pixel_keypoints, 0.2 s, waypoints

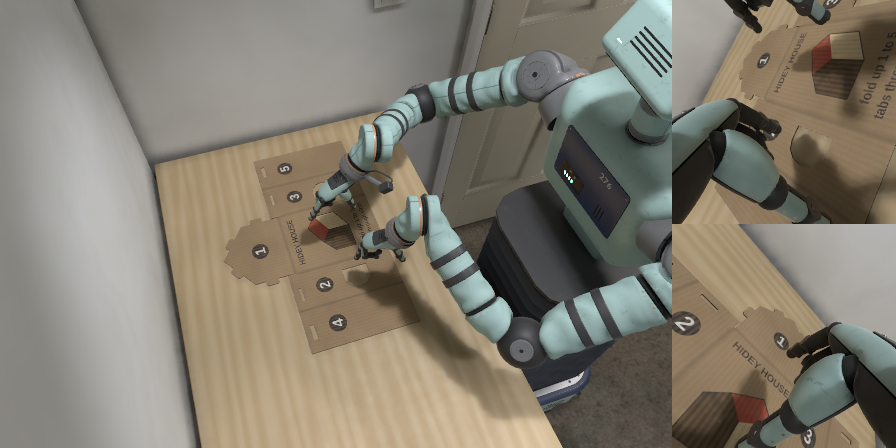R -8 -28 1187, 1 57 82, -95 26 -17, 61, tips 13 -11 103, 13 89 104, 5 36 63. L 94 73 1155, 14 57 81, 98 2 -19, 61, tips 13 11 103, 13 -89 104, 5 -36 63. Base. Camera 1080, -1 -56 -83

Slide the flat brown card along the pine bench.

R495420510512463510479479509t500500500i500500500m500500500 L537503502558549502524549501t500500500i500500500m500500500 B500500500
